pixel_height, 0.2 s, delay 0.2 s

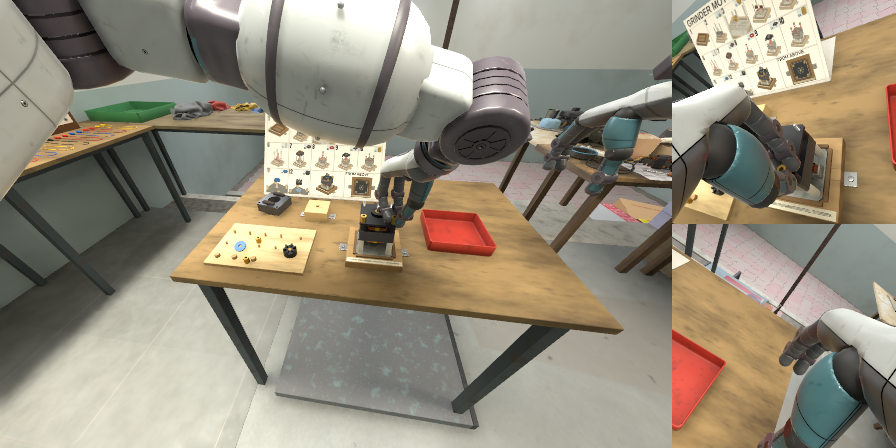R 489 199 427, 0 100 -1, 13 1 99, 90, tips 22 3 153, 34 113 155, 9 113 154. L 129 278 383, -1 100 0, 42 0 -91, 0, tips 22 -49 153, 34 -67 155, 9 -71 154. Base. Head 4 38. Camera 419, 0 61 79, 100 0 0

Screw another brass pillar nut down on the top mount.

R573172219500500500501t500500500i500500500m500500500 L394216141499599499499t501492497i499504499m500504498 B500500500
